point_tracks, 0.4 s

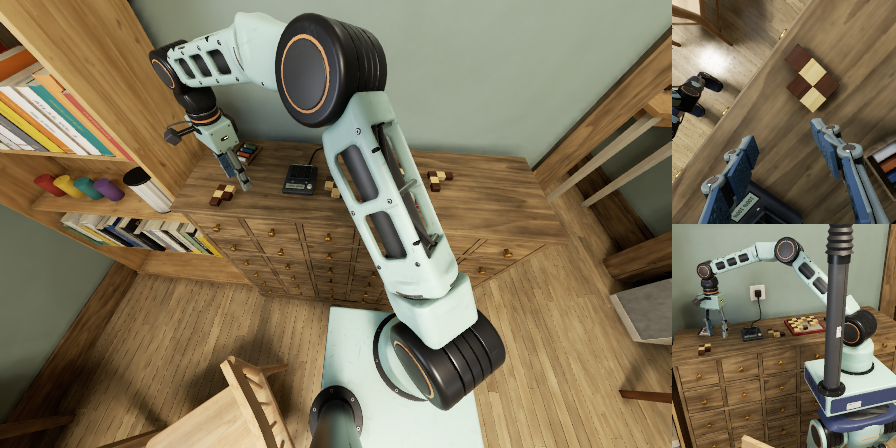R -283 -135 643, 0 54 84, -75 -56 36, 65. Base. Head 6 57. Camera 548, 0 -54 -84
0: (217.9, 140.6, 0.542)
1: (245.3, 183.4, 0.628)
2: (227.8, 169.1, 0.659)
base: (0.000, 0.000, 0.000)
head: (0.099, 0.998)

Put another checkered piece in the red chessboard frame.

0: (193.3, 150.3, 0.555)
1: (228.8, 185.4, 0.652)
2: (201.5, 181.8, 0.659)
